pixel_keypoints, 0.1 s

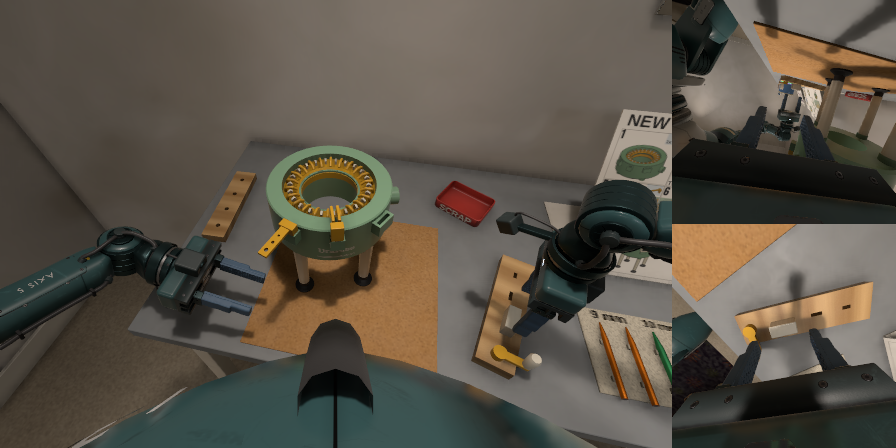R 295 128 504, -1 65 76, 50 -65 57, 69. L -135 109 518, 95 32 4, 22 -73 64, 48. Base. Head 0 49. Camera 551, 0 -66 -75

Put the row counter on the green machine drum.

R730557505684653511692594498 L342565501 B500500500
